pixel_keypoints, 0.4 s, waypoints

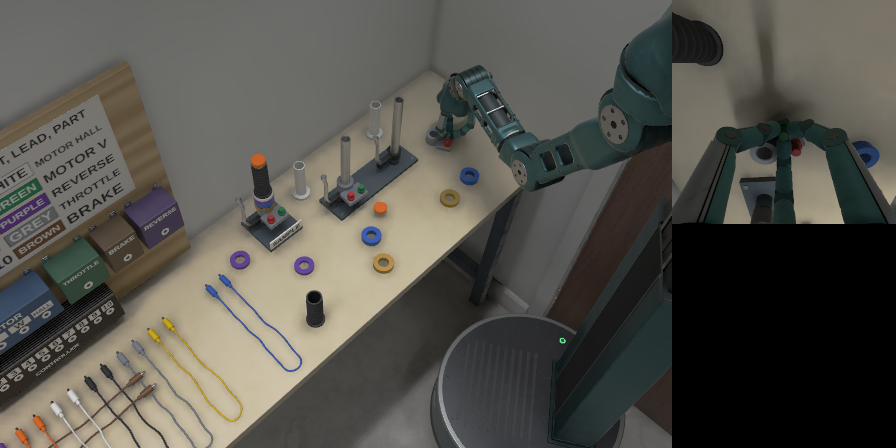R 296 -239 1754, 1 57 82, 18 81 -56, 11, tips 0 -14 152, 11 7 152, -12 7 152. Base. Camera 1338, -1 -57 -82

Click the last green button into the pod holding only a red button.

R620309501612352502615368499t500497500i503502500m497502500 B500500500
